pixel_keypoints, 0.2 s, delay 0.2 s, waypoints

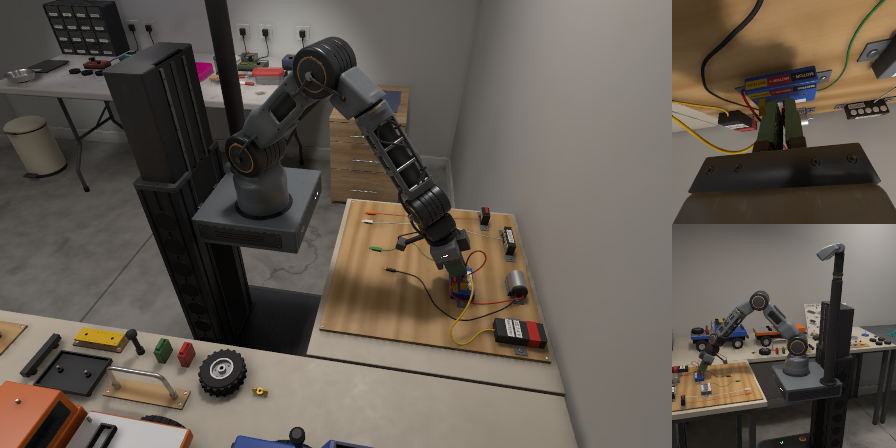R 276 100 906, 47 73 49, 18 -63 76, 7. Base. Camera 707, -1 -78 -63

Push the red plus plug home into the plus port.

R601509504619570506619561500 B500500500
